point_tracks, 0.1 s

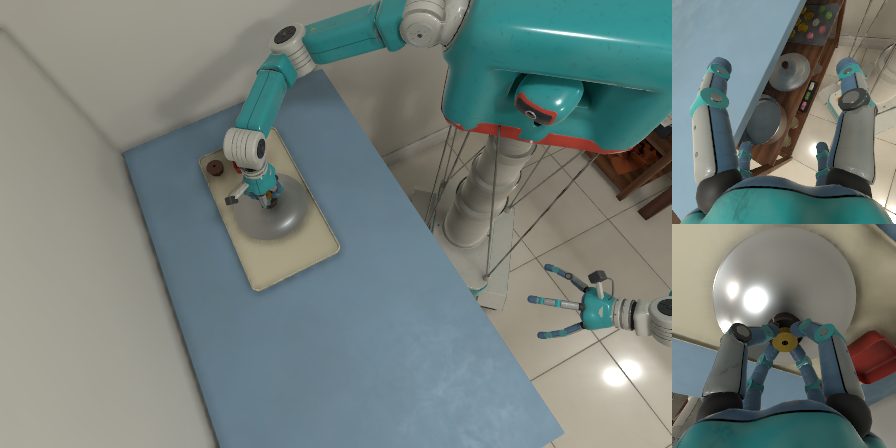R -175 -73 1033, 6 41 91, -13 -90 41, 22, tips 0 -17 123, 18 0 123, 0 18 123, -16 0 123. L 456 167 884, -68 -3 73, 15 -98 10, 126, tips 0 73 123, 73 0 123, 0 -73 123, -73 0 123. Base. Camera 965, -6 -42 -91
0: (254.7, 169.2, 0.924)
1: (266.4, 201.5, 1.025)
2: (265.4, 187.2, 1.042)
3: (0.000, -0.017, 0.123)
4: (0.018, 0.000, 0.123)
5: (0.000, 0.018, 0.123)
6: (-0.016, 0.000, 0.123)
10: (610.7, 310.8, 0.796)
11: (548.9, 266.7, 0.891)
12: (542.0, 334.4, 0.877)
13: (0.000, 0.073, 0.123)
14: (0.073, 0.000, 0.123)
15: (0.000, -0.073, 0.123)
16: (-0.073, 0.000, 0.123)
base: (0.000, 0.000, 0.000)

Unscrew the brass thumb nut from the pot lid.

0: (255.3, 169.8, 0.927)
1: (268.4, 198.5, 1.032)
2: (264.1, 191.1, 1.041)
3: (0.000, -0.003, 0.116)
4: (-0.005, 0.000, 0.111)
5: (0.000, -0.004, 0.112)
6: (0.003, 0.000, 0.112)
10: (610.7, 310.7, 0.796)
11: (548.9, 266.7, 0.891)
12: (542.1, 334.3, 0.877)
